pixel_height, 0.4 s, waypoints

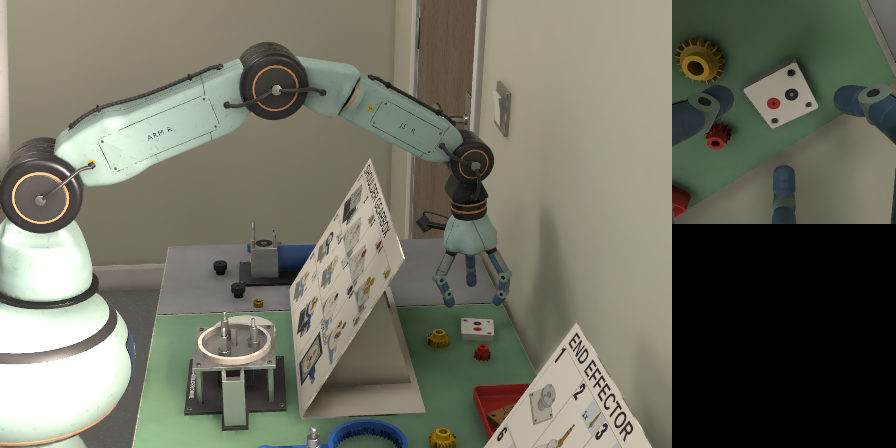R 238 800 1538, 10 100 2, 90 -10 43, 75, tips 0 -46 146, 39 23 147, -39 23 147. Base. Camera 878, 0 40 92, 100 0 0

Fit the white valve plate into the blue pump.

R473306051501562511501t500500500i500499500m501500500 B500500500
